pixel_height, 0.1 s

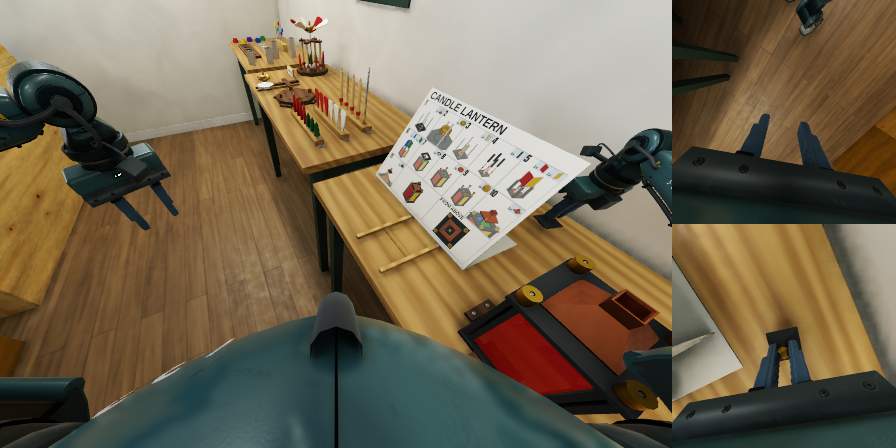R 574 419 407, -3 98 18, 99 0 15, 15. L -338 308 293, 0 100 -1, -70 0 -72, 40. Base. Head 0 49. Camera 489, 0 75 66, 100 0 0

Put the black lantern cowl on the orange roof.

R569205114500485500486 L156215182 B500500500
